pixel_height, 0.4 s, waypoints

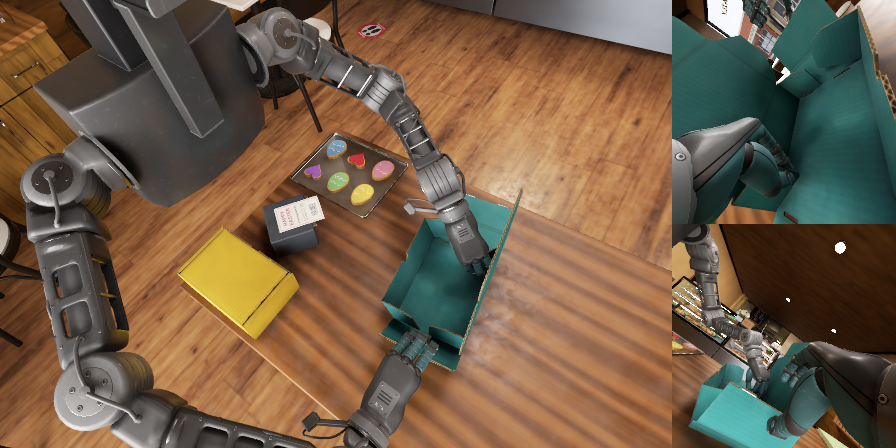R 33 692 191, 45 69 57, 41 -73 55, 52, tips 15 13 125, 21 79 125, 4 79 125, -12 79 122. L 199 810 409, 37 93 -7, -16 14 98, 0, tips 16 -38 123, 21 -50 126, 7 -49 125, -11 -47 120. Base. Camera 839, -12 82 56, 99 14 0

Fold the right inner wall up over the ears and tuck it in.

R408356146500500500501t500499500i500502500m500502500r500503500 L472267023501500501500t504468484i497527485m498511493r500504498 B500499500
